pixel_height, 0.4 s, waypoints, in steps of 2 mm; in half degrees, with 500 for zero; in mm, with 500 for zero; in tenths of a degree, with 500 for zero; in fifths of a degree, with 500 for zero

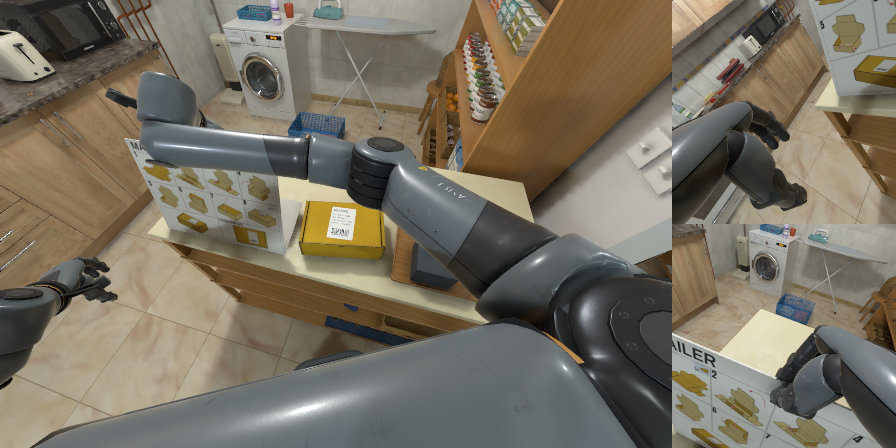R -342 359 466, -43 90 0, 21 10 97, 0, tips 17 34 124, 24 49 124, 6 49 122, -13 46 120. L -548 514 189, -11 98 13, 66 18 -73, 60, tips 17 -8 124, 27 -85 125, 6 -85 125, -16 -86 121. Base. Head -12 55. Camera 1478, 0 82 57, 100 0 0

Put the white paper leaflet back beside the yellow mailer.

R209151552494500501500t502520493i499492497m500499499r500498499 L103283482500500500499t500500500i500501500m500500500r500499500 B501500500 E499499
